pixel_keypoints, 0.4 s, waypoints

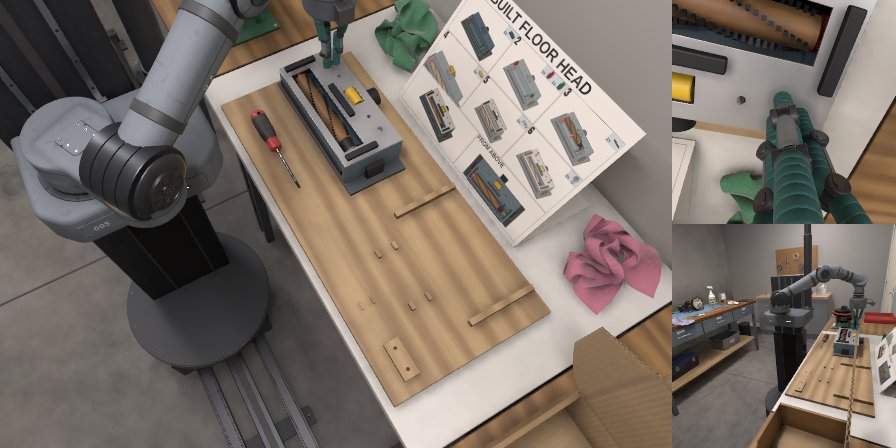R -12 -345 1061, 0 45 89, -100 -5 3, 9. Base. Camera 894, 0 -45 -89

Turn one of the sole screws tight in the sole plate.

R492181499501259493484244505 B500500501
